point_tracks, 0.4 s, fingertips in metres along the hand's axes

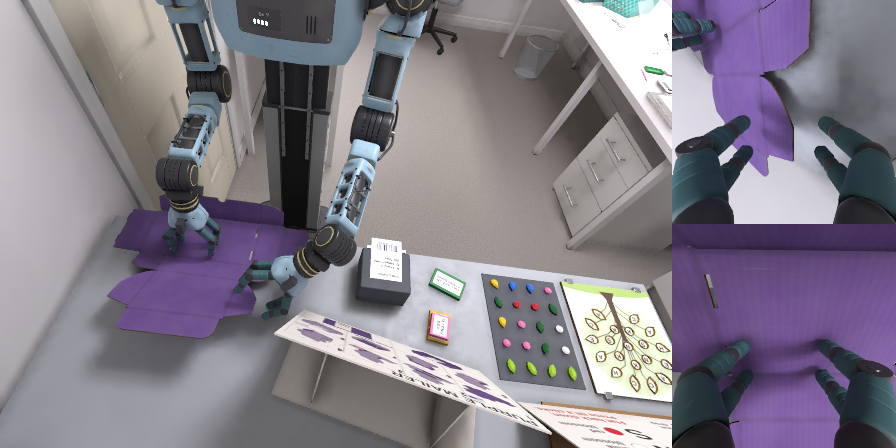R -356 51 885, -11 71 70, 99 11 4, 70, tips 19 -43 131, 19 43 131, -19 43 131, -19 -43 131. L -176 159 765, -79 53 31, 61 73 31, 70, tips 18 43 131, 19 -43 131, -19 -43 131, -19 43 131. Base. Camera 1582, 10 -58 -81
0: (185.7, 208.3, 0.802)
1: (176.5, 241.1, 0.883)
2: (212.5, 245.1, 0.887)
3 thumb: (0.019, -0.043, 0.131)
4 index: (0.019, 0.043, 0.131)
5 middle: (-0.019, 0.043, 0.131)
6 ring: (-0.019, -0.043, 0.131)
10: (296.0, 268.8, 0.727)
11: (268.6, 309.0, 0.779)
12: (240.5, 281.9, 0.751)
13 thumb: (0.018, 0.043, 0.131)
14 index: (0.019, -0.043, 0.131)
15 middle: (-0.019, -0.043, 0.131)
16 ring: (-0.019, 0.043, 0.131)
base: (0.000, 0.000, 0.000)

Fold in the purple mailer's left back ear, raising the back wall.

0: (186.6, 209.7, 0.808)
1: (180.1, 242.7, 0.890)
2: (210.0, 246.0, 0.893)
3 thumb: (0.019, -0.039, 0.132)
4 index: (0.019, 0.038, 0.132)
5 middle: (-0.019, 0.044, 0.131)
10: (290.3, 269.7, 0.725)
11: (263.2, 309.5, 0.778)
12: (234.8, 282.4, 0.749)
